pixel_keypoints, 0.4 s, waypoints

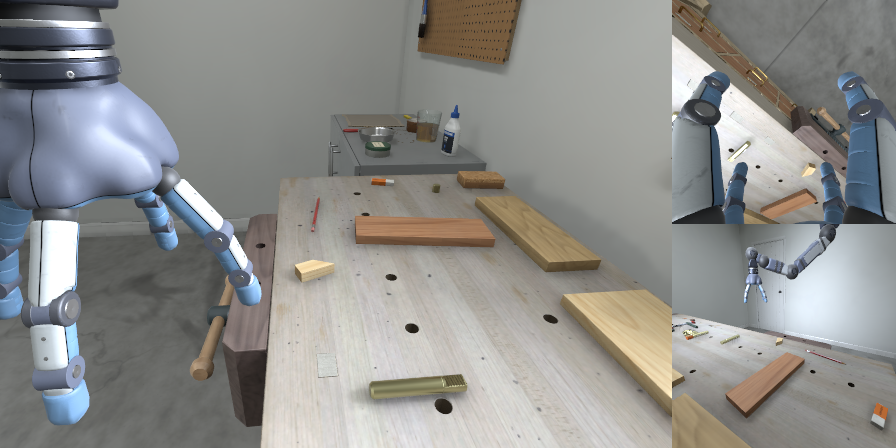R -153 53 267, -2 88 47, -10 -47 88, 150, tips 0 -86 147, 86 0 147, 0 86 147, -86 0 147. Base. Camera 366, 2 -88 -47

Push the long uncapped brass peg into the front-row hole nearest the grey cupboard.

R245363499 B592506494
